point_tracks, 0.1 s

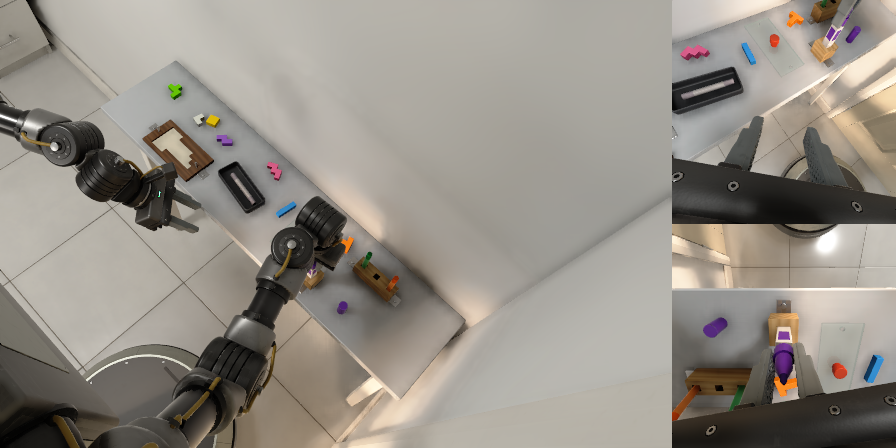R -50 84 1089, -11 42 90, -86 -50 13, 21. L -306 -16 1050, 55 34 76, 2 90 -43, 46. Base. Camera 1129, 12 -43 -90
0: (316.5, 239.6, 0.981)
1: (320.4, 265.6, 1.086)
2: (304.6, 256.1, 1.092)
10: (144.6, 193.8, 0.959)
11: (190.4, 229.7, 1.036)
12: (193.5, 202.1, 1.064)
base: (0.000, 0.000, 0.000)

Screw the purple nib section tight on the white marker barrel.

0: (317.2, 239.7, 0.982)
1: (314.7, 264.8, 1.087)
2: (310.4, 257.2, 1.093)
10: (144.6, 193.8, 0.959)
11: (190.5, 229.7, 1.036)
12: (193.5, 202.1, 1.064)
